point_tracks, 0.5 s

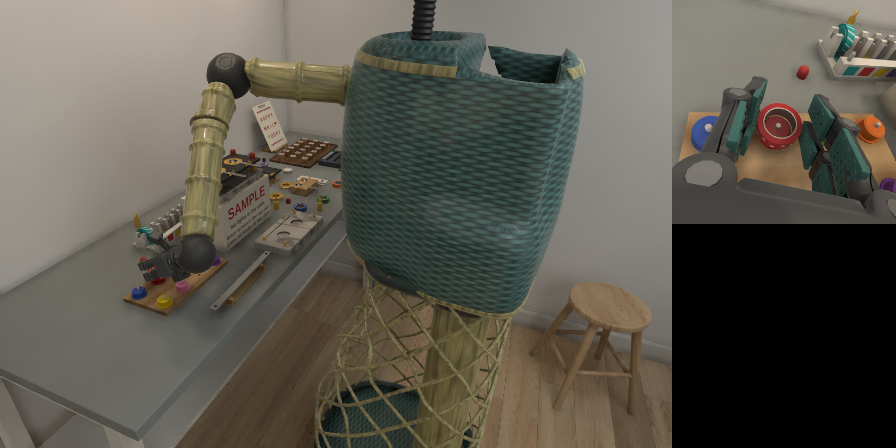R -462 109 1154, -67 19 72, 64 -36 68, 44. Base. Camera 1575, 2 -87 -49
0: (174.5, 259.3, 1.068)
1: (143.8, 270.7, 1.132)
2: (166.5, 260.1, 1.176)
base: (0.000, 0.000, 0.000)

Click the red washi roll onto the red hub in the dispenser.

0: (175.0, 268.1, 1.083)
1: (147.1, 277.7, 1.152)
2: (164.8, 269.2, 1.187)
